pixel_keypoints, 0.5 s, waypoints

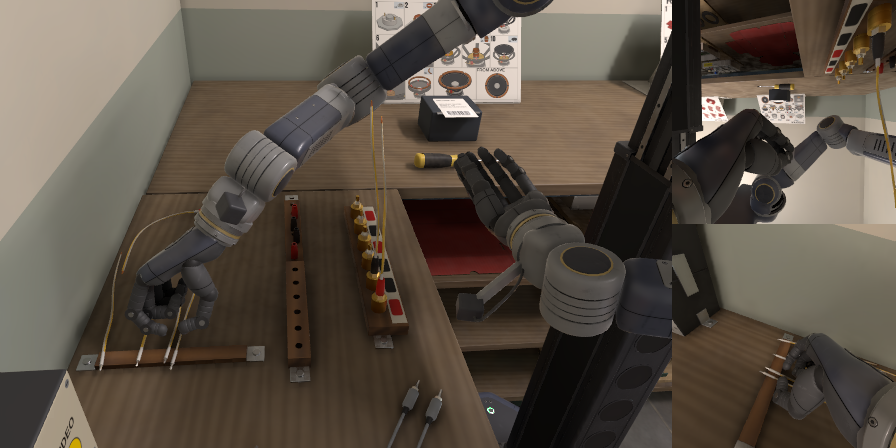R -201 139 623, 1 99 16, -99 3 -10, 4, tips 18 33 106, 18 61 108, 6 43 74, -10 40 66, -21 39 60. L 169 -77 657, -44 -82 37, -37 -21 -91, 0, tips 15 -41 123, 22 -51 126, 4 -50 125, -12 -51 122, -27 -53 109. Base. Camera 493, 3 -83 -56

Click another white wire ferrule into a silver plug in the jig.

R343554491354696490338696492t500500501i500500500m500500500r500500499l500500500 L680525500t500498499i499503499m500501500r500500500l500500500 B500500500
